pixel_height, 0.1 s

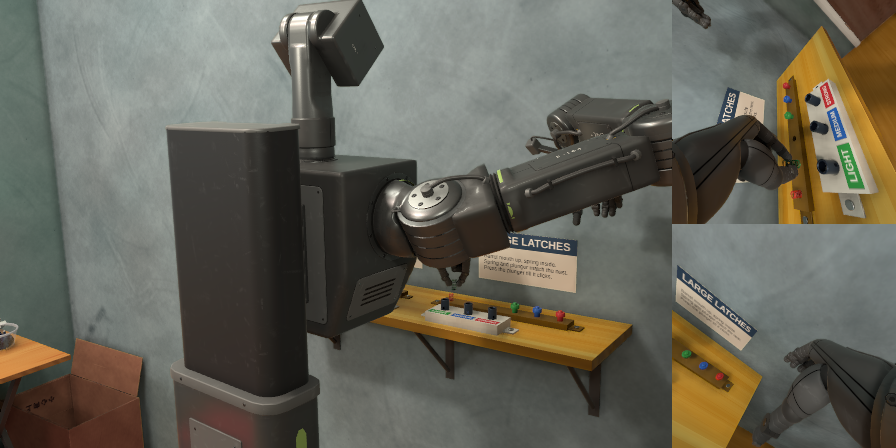R 446 266 1306, 0 100 0, 67 0 74, 81, tips 13 -10 103, 18 89 104, 3 90 105, -11 90 102, -24 88 86. L 230 430 1474, 5 94 34, -99 0 15, 1, tips 13 -29 104, 13 -49 105, 6 -37 57, -8 -35 50, -18 -34 46. Camera 504, -1 20 98, 100 3 0

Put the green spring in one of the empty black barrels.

R588215238500500500500 L445286068499500500499t501495499i500505499m500500500r500500500l500500500
